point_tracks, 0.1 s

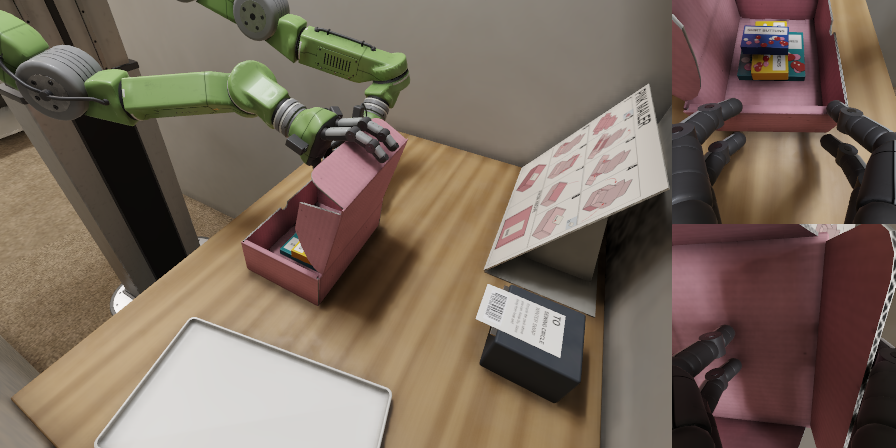R 56 -80 559, 80 59 -12, 30 -57 -76, 91, tips 18 -52 147, 18 55 147, -18 54 147, -18 -52 147. L 21 -97 756, -39 92 0, -86 -36 37, 76, tips 19 46 147, 18 -46 147, -18 -46 147, -18 46 147. Base. Camera 1318, 3 -73 -68
0: (310.8, 132.3, 0.573)
1: (357.3, 195.2, 0.602)
2: (383.6, 148.2, 0.517)
3: (0.018, -0.052, 0.147)
4: (0.018, 0.055, 0.147)
5: (-0.018, 0.054, 0.147)
6: (-0.018, -0.052, 0.147)
10: (365.9, 128.0, 0.757)
11: (326.1, 171.9, 0.774)
12: (364.2, 185.5, 0.739)
13: (0.019, 0.046, 0.147)
14: (0.018, -0.046, 0.147)
15: (-0.018, -0.046, 0.147)
16: (-0.018, 0.046, 0.147)
base: (0.000, 0.000, 0.000)

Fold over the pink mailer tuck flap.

0: (314.0, 111.8, 0.546)
1: (353.0, 182.8, 0.590)
2: (389.5, 140.6, 0.504)
4: (0.018, 0.054, 0.147)
10: (364.4, 131.8, 0.761)
11: (323.9, 174.8, 0.781)
12: (363.4, 189.7, 0.745)
13: (0.017, 0.046, 0.147)
14: (0.018, -0.052, 0.147)
15: (-0.018, -0.046, 0.146)
16: (-0.018, 0.045, 0.147)
